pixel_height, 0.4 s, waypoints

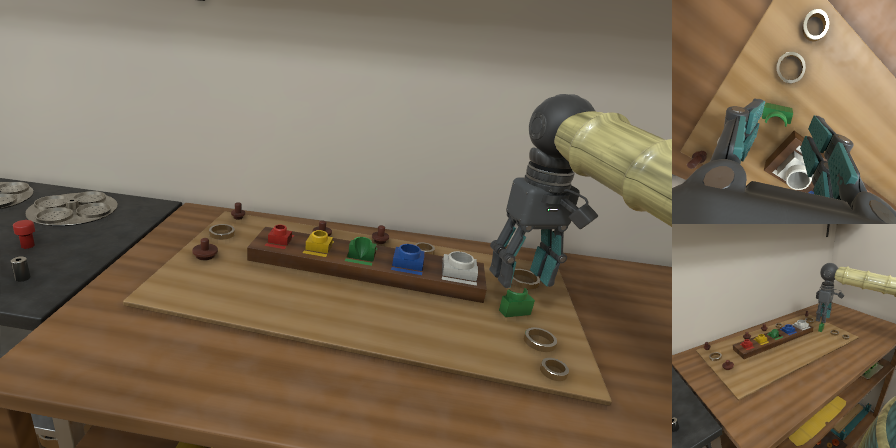R 324 365 662, 0 100 0, -99 0 -17, 60. Base. Camera 461, 3 42 91, 100 -7 0

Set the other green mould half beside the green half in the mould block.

R530283078500491499500 B500500500
